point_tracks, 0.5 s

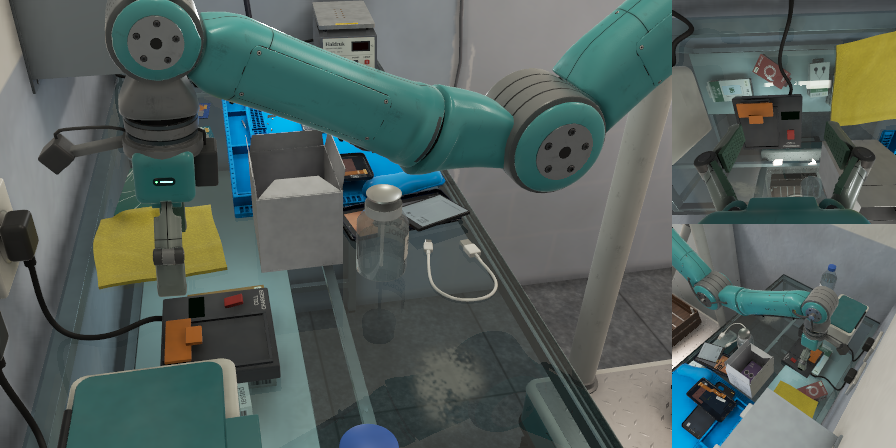R -162 36 688, -6 84 54, -18 -54 82, 96. Camera 496, 0 -84 -55
0: (163.2, 151.1, 0.624)
1: (171.6, 295.8, 0.641)
2: (173.1, 227.5, 0.736)

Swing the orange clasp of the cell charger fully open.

0: (283.3, 198.9, 0.624)
1: (215.8, 317.6, 0.635)
2: (213.0, 268.3, 0.698)
